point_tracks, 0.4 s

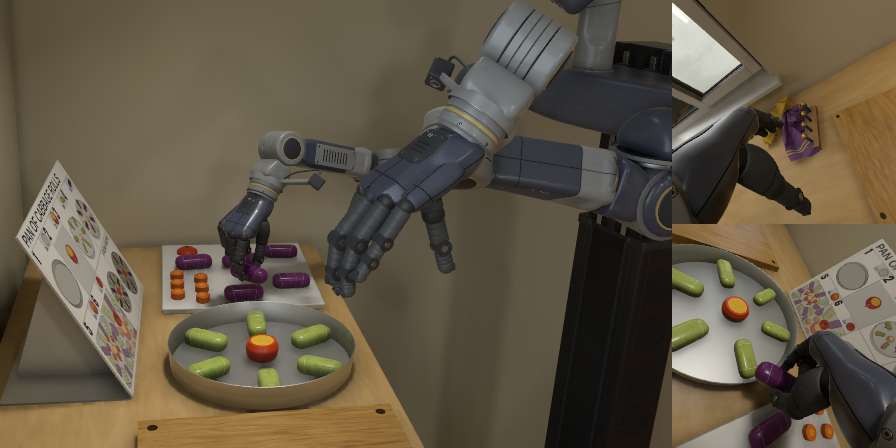R -160 86 1513, -5 94 33, -54 25 -80, 12, tips 15 28 124, 16 65 125, 7 45 63, -10 42 56, -22 42 51. L 54 42 780, -5 95 32, 91 -9 41, 96, tips 15 12 123, 21 -106 124, 4 -106 125, -13 -107 122, -28 -104 102. Base. Camera 675, 5 -95 -32
0: (248.4, 207.9, 1.474)
1: (252.8, 267.4, 1.526)
2: (241.9, 272.7, 1.500)
3: (0.015, 0.028, 0.124)
4: (0.016, 0.065, 0.125)
5: (0.007, 0.045, 0.063)
6: (-0.010, 0.042, 0.056)
7: (-0.022, 0.042, 0.051)
10: (401.5, 143.5, 0.742)
11: (444.1, 260.8, 0.804)
12: (336.0, 274.6, 0.756)
13: (0.015, 0.012, 0.123)
14: (0.021, -0.106, 0.124)
15: (0.004, -0.106, 0.125)
16: (-0.013, -0.107, 0.122)
17: (-0.028, -0.104, 0.102)
base: (0.000, 0.000, 0.000)

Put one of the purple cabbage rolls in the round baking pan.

0: (230.2, 228.9, 1.411)
1: (233.9, 292.0, 1.456)
2: (224.5, 294.7, 1.443)
3: (0.016, 0.037, 0.122)
4: (0.017, 0.057, 0.123)
5: (0.007, 0.044, 0.063)
6: (-0.011, 0.043, 0.056)
7: (-0.021, 0.041, 0.052)
10: (401.5, 143.8, 0.741)
11: (444.0, 261.1, 0.804)
12: (335.8, 274.9, 0.756)
